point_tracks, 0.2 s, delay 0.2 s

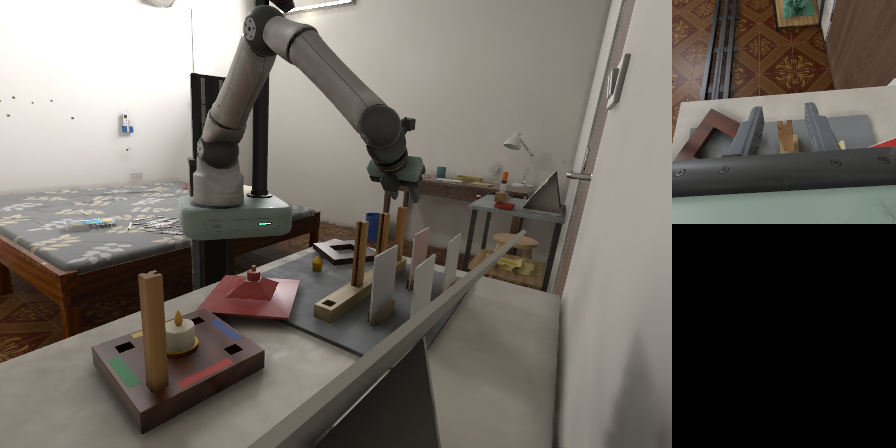R 162 -67 824, 36 50 79, 84 19 -51, 42. Base. Camera 320, 7 -97 -25
0: (392.1, 161.7, 0.729)
1: (391.9, 192.3, 0.840)
2: (416.8, 196.4, 0.808)
base: (0.000, 0.000, 0.000)

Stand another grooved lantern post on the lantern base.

0: (390.1, 175.6, 0.737)
1: (390.2, 204.1, 0.847)
2: (414.9, 208.6, 0.815)
